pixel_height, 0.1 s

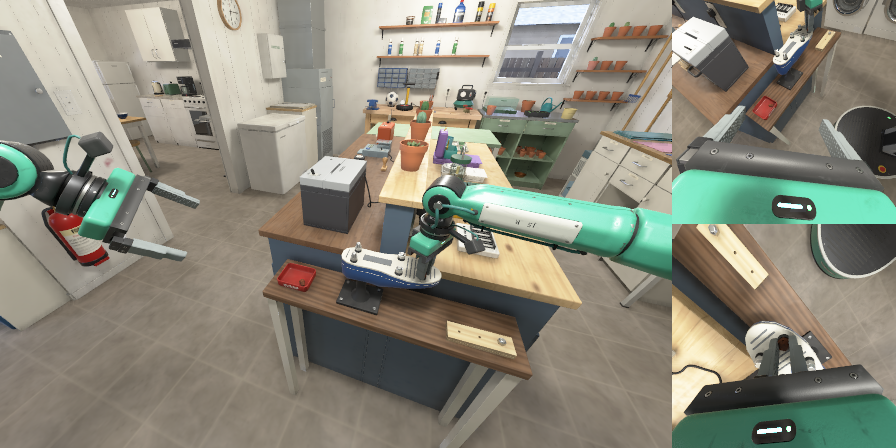R 218 428 429, 0 100 0, -77 0 -64, 15. L -275 245 359, 68 65 34, 16 32 -93, 110. Base. Camera 618, 0 55 83, 100 0 0

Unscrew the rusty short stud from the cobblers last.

R423271191500500500515 L184226373 B500500500
